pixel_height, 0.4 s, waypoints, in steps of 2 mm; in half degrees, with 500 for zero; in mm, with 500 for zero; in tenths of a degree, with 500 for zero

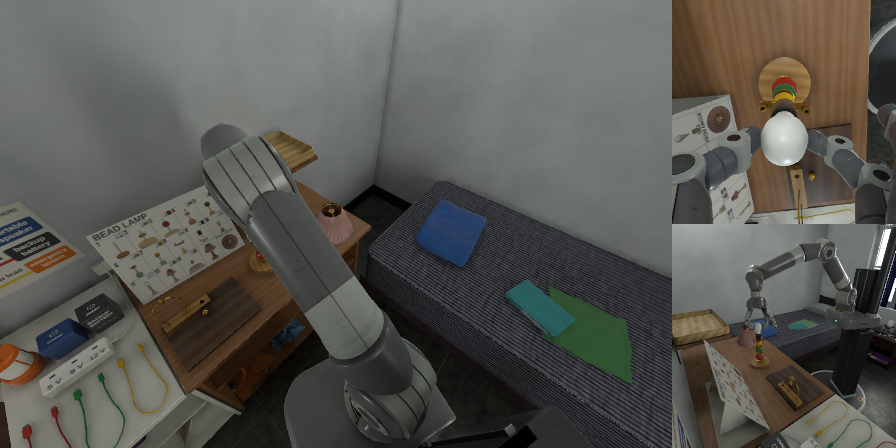R -303 616 613, 0 100 0, 58 0 -82, 36, tips 0 -31 175, 30 95 176, 0 28 177, -30 98 175. Base. Camera 1649, 0 73 69, 100 0 0

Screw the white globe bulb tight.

R248216517500500500506t500497500i500500500m500504500r500500500 B500500500
